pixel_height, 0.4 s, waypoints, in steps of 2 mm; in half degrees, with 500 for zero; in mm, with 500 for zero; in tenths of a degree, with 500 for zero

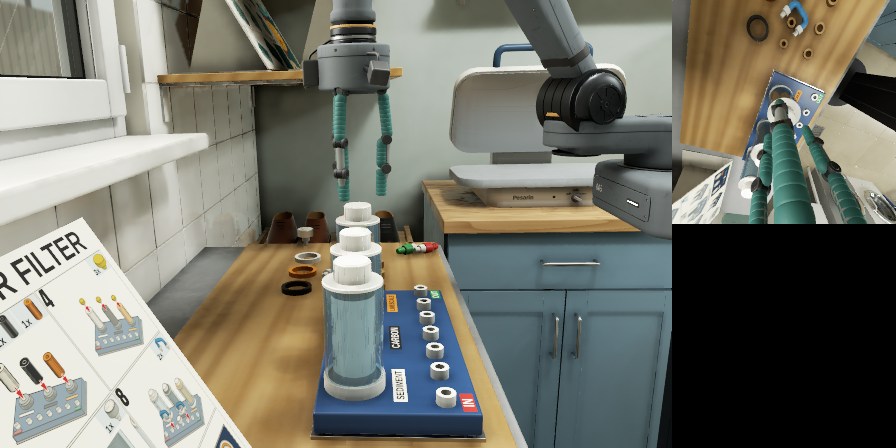R 25 142 796, 0 100 0, 47 0 88, 58. Base. Camera 1207, -1 24 97, 100 3 0

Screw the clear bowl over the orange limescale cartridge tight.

R356206517500500500492 B500500500
